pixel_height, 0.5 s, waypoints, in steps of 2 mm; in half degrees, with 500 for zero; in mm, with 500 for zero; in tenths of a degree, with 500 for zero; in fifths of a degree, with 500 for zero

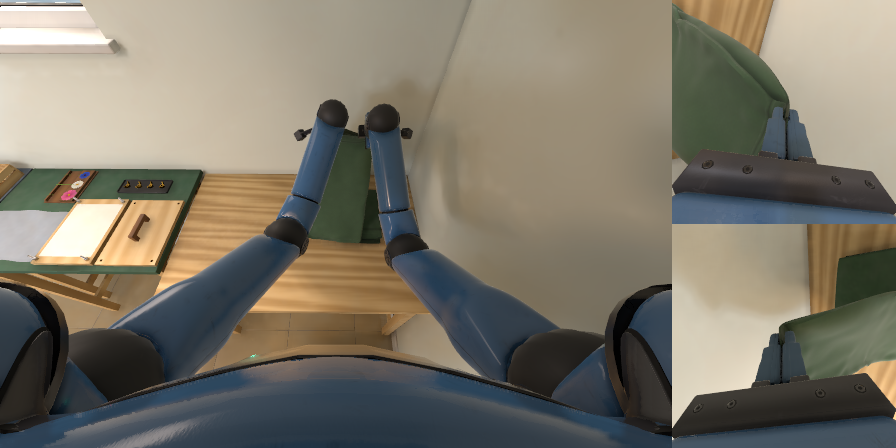R 111 501 663, 0 72 70, 4 70 -72, 6. L -37 505 684, -13 72 68, -16 -69 71, 6. Base. Head 0 57. Camera 1755, 0 84 54, 100 0 0

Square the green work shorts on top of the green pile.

R372133625500500503497 L328129625501502502497 B501500500
